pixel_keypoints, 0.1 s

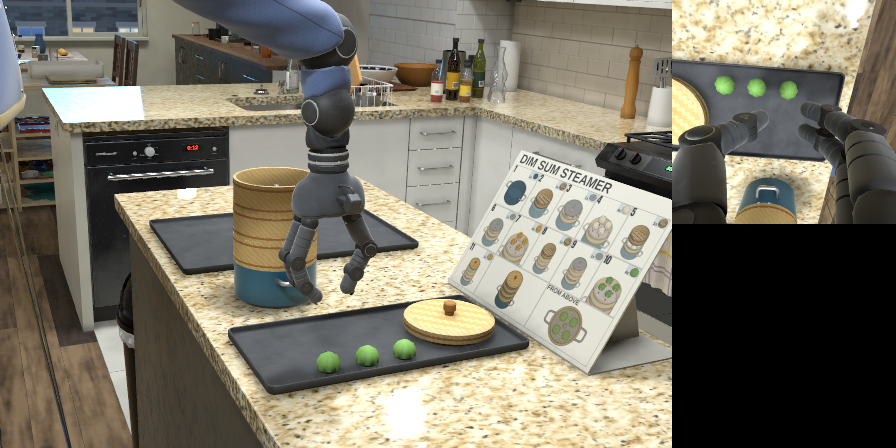R -10 91 1229, 1 97 26, -91 11 -40, 37, tips 0 -30 176, 15 29 178, -15 29 178. Base. Camera 583, 3 -96 -29

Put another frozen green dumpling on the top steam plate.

R496519495513628496475635498t500500500i500500500m500500500 B500500500
